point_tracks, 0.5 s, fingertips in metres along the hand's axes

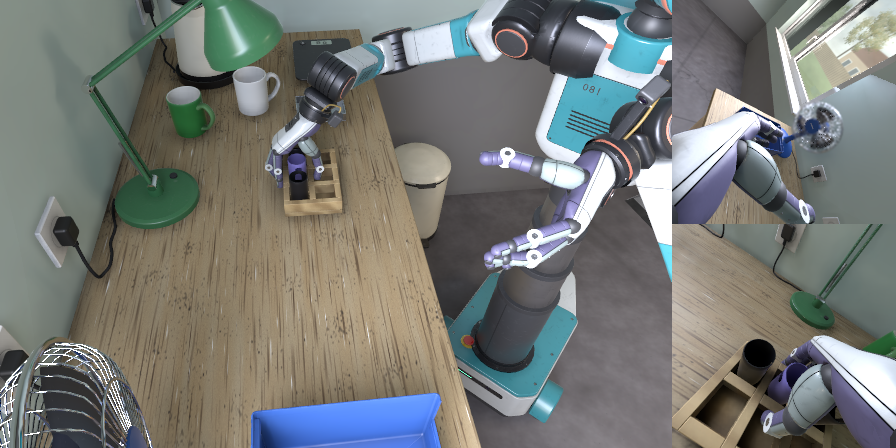R -79 -98 1037, 15 78 61, -98 19 1, 64, tips 15 8 123, 22 87 123, 4 87 123, -12 86 120, -28 85 105. L 175 -21 544, -100 -1 10, 5 -93 37, 93, tips 15 10 122, 21 -103 119, 4 -105 123, -13 -106 119, -28 -101 98. Camera 725, 0 -68 -73
0: (284.7, 124.7, 0.964)
1: (316.7, 172.5, 1.037)
2: (277.5, 180.0, 1.037)
3 thumb: (0.015, 0.008, 0.123)
4 index: (0.022, 0.087, 0.123)
5 middle: (0.004, 0.087, 0.123)
6 ring: (-0.012, 0.086, 0.120)
7 little: (-0.028, 0.085, 0.105)
10: (608.8, 204.8, 0.533)
11: (490.6, 158.7, 0.565)
12: (498.1, 252.9, 0.523)
13 thumb: (0.015, 0.010, 0.122)
14 index: (0.021, -0.103, 0.119)
15 middle: (0.004, -0.105, 0.123)
16 ring: (-0.013, -0.106, 0.119)
17 little: (-0.028, -0.101, 0.098)

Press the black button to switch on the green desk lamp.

0: (270.1, 93.7, 0.929)
1: (306.6, 148.7, 0.996)
2: (253.2, 155.3, 0.993)
3 thumb: (0.015, -0.003, 0.122)
4 index: (0.022, 0.099, 0.121)
5 middle: (0.004, 0.099, 0.123)
6 ring: (-0.012, 0.100, 0.120)
7 little: (-0.028, 0.096, 0.101)
10: (608.7, 205.6, 0.532)
11: (490.4, 159.4, 0.565)
12: (497.9, 253.8, 0.523)
